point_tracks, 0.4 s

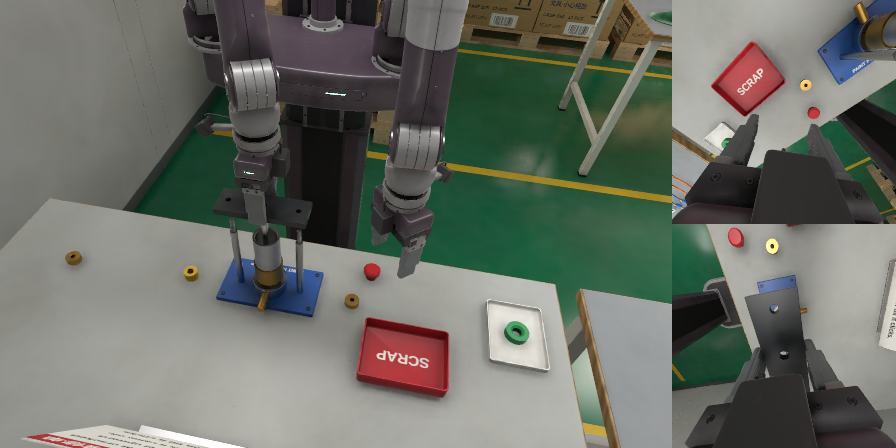R -124 -33 775, -5 70 72, -18 70 -69, 56. L 96 49 769, -5 70 71, -48 -64 60, 70. Base. Camera 1596, 5 -70 -71
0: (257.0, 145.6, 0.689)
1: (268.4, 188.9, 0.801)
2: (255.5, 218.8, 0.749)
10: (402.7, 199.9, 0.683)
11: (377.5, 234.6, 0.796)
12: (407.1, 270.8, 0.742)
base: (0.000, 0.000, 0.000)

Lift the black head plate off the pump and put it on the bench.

0: (219.2, 125.7, 0.653)
1: (235.7, 175.7, 0.762)
2: (222.0, 201.9, 0.716)
10: (402.7, 199.7, 0.683)
11: (377.5, 234.5, 0.796)
12: (407.1, 270.7, 0.742)
